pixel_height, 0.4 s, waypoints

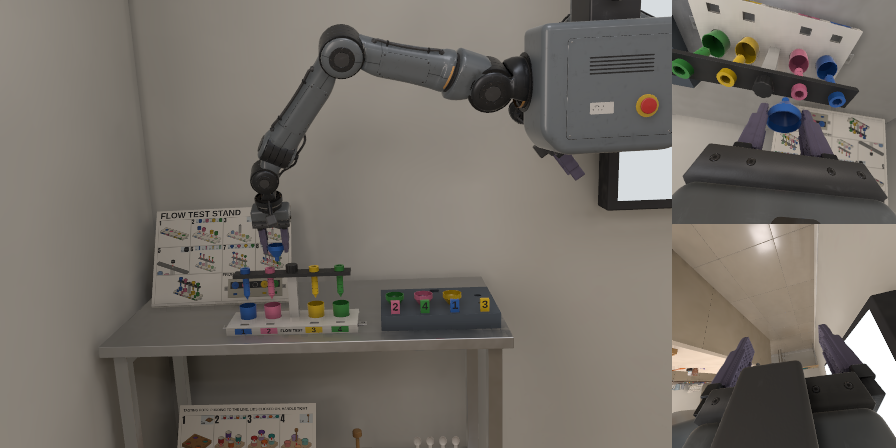R 607 239 1666, 57 81 -10, 16 0 99, 94. L -178 391 1636, 3 94 35, -100 1 6, 44. Camera 606, -1 20 98, 100 5 0

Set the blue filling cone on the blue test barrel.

R573170367500500500500 L245250205499473501494
